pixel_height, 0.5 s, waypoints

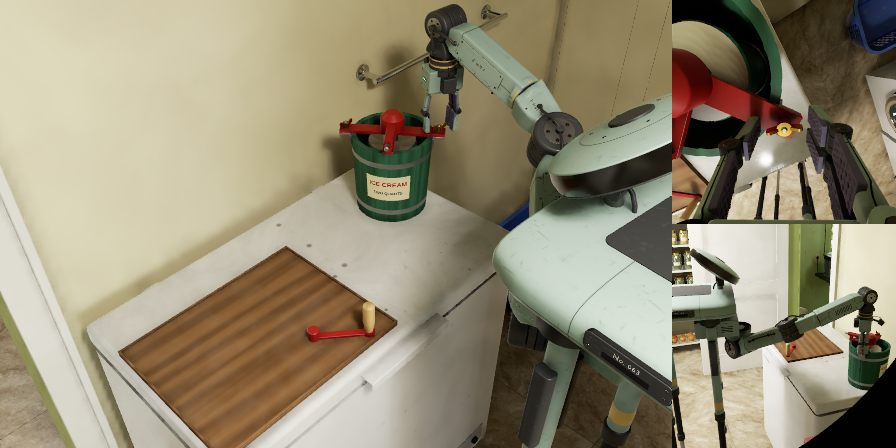R 211 826 1417, -1 100 0, 96 0 28, 50. Base. Camera 1067, -3 62 78, 100 4 0

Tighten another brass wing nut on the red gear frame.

R438122240501401499455
